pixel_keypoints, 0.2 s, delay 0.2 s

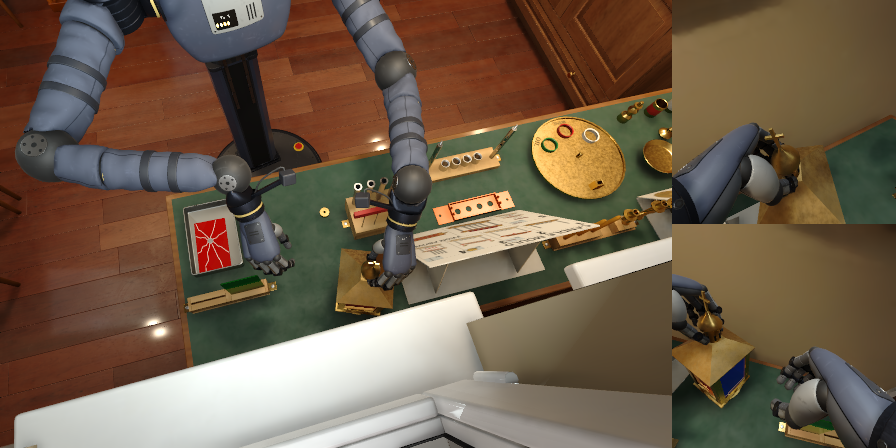R -105 64 837, 31 30 90, 10 93 -34, 22, tips 16 28 124, 22 65 125, 4 65 125, -13 65 121, -28 68 109. L 78 105 840, -38 44 81, -21 -90 38, 20, tips 15 -27 124, 21 -65 125, 4 -60 124, -12 -59 122, -27 -61 109. Camera 1074, 4 -35 -94

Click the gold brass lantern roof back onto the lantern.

R424519499450527499451555499t500499500i500500500r500500500l500500500 L563538494533561492536577499t501484496i500508498m500502500r500500500l500500500
